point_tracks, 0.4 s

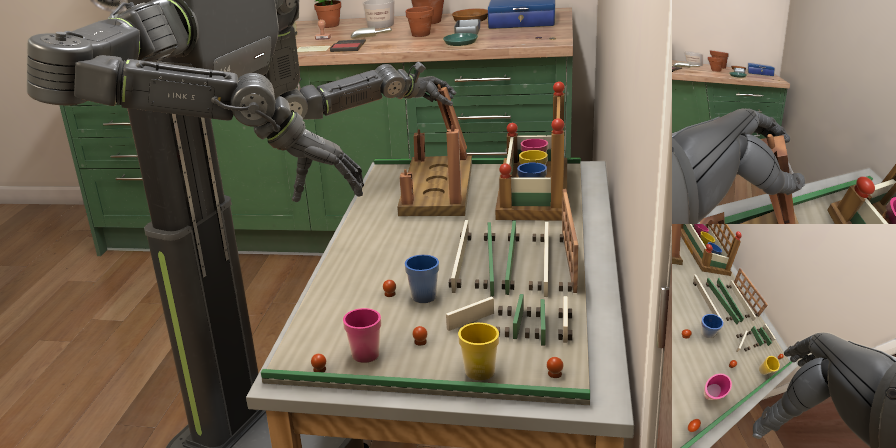R -16 -54 1379, 10 90 43, 98 -16 10, 81, tips 13 -10 103, 18 89 104, 3 90 105, -11 90 102, -24 88 86. L 310 -342 2274, 84 52 15, -19 55 -81, 43, tips 13 -12 104, 19 -67 105, 5 -67 106, -8 -34 55, -18 -33 50. Base. Camera 910, -10 -90 -43
0: (317.3, 121.3, 1.328)
1: (295.3, 195.2, 1.374)
2: (355.3, 185.7, 1.384)
3: (0.013, -0.010, 0.103)
4: (0.018, 0.089, 0.104)
5: (0.003, 0.090, 0.105)
6: (-0.011, 0.090, 0.102)
7: (-0.024, 0.088, 0.086)
10: (412.3, 73.1, 2.256)
11: (448.0, 102.0, 2.248)
12: (449.9, 92.2, 2.299)
13: (0.013, -0.012, 0.104)
14: (0.019, -0.067, 0.105)
15: (0.005, -0.067, 0.106)
16: (-0.008, -0.034, 0.055)
17: (-0.018, -0.033, 0.050)
base: (0.000, 0.000, 0.000)

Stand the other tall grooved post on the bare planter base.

0: (317.7, 121.5, 1.328)
1: (295.7, 195.3, 1.374)
2: (355.7, 185.9, 1.384)
10: (411.8, 72.6, 2.255)
11: (447.5, 101.5, 2.248)
12: (449.4, 91.7, 2.299)
13: (0.013, -0.011, 0.104)
15: (0.005, -0.067, 0.105)
